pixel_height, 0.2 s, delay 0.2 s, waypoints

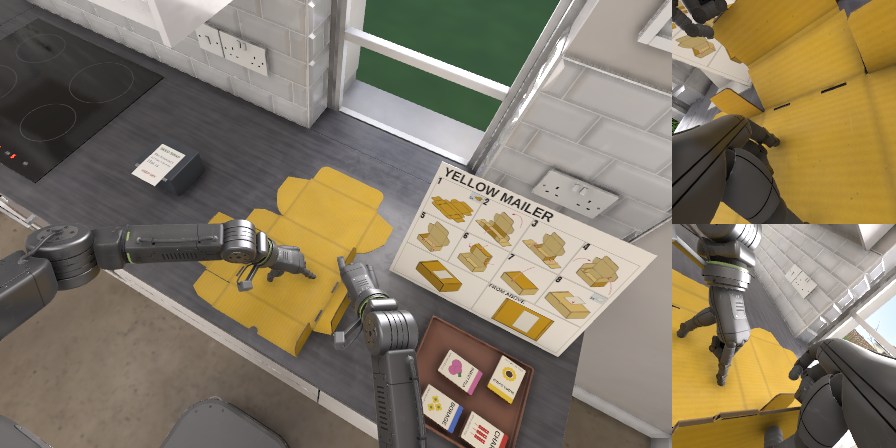R 59 734 275, -10 95 28, -31 -30 90, 32, tips 11 8 91, 13 70 91, 5 37 63, -8 34 55, -18 33 50. L -61 835 325, -1 100 0, -100 -1 -9, 63, tips 13 11 102, 13 -91 103, 5 -37 63, -8 -34 56, -17 -32 51. Base. Camera 844, 5 87 49, 100 -5 0

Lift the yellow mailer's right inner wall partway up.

R343272153494500499498t502501500i500500500m500500499r500500501l500500500 L291279000500500499485t500495501i502500499m500500500r500500500l500500500 B500500500
